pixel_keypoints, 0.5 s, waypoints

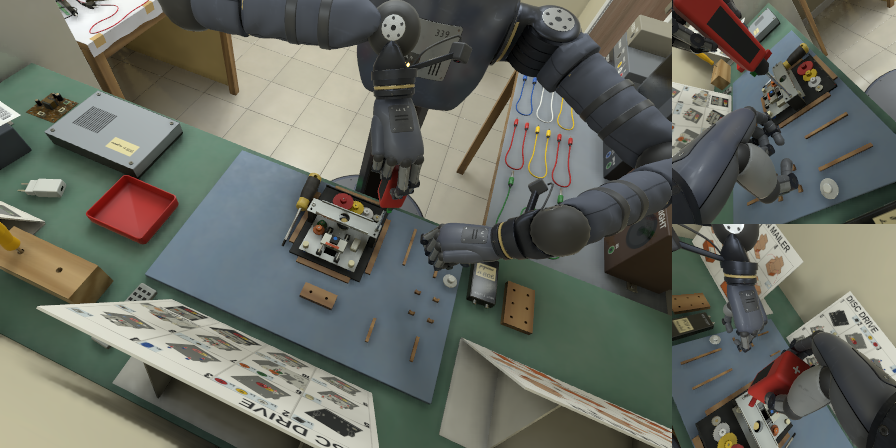R 103 -78 612, -5 53 84, 16 84 -52, 37, tips 19 18 125, 23 71 126, 5 70 126, -11 44 56, -22 41 50. L 205 66 696, -10 53 84, 94 34 -10, 10, tips 18 -29 107, 18 -65 108, 6 -44 74, -10 -40 66, -21 -39 60. Camera 708, 10 -53 -84

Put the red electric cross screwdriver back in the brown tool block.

R579349490556416485568443502t499513498i500492499m500495498r500500500l500500500 L630500501614554500596545501t500501500i500500500m500500499r500499499l500500500
